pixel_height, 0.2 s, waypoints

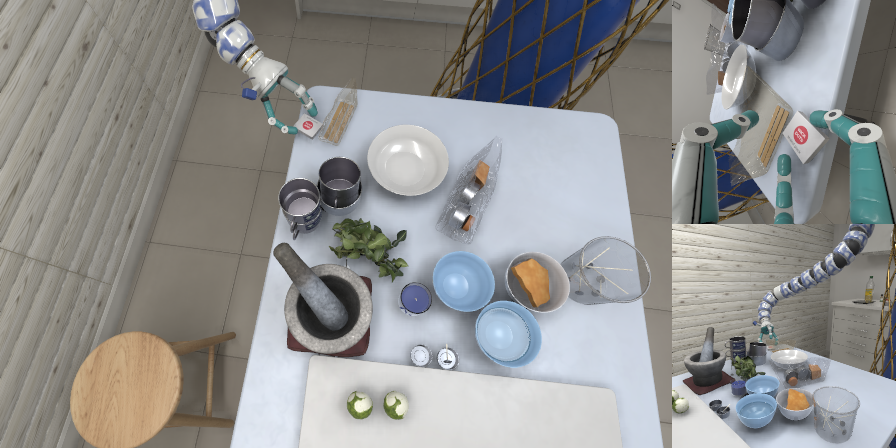R -87 716 533, 68 54 -49, -44 84 32, 66, tips 0 -41 147, 35 21 146, -35 21 147. Camera 761, -2 94 35, 100 2 0

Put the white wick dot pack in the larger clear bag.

R307120031500500501501t500500499i500500500
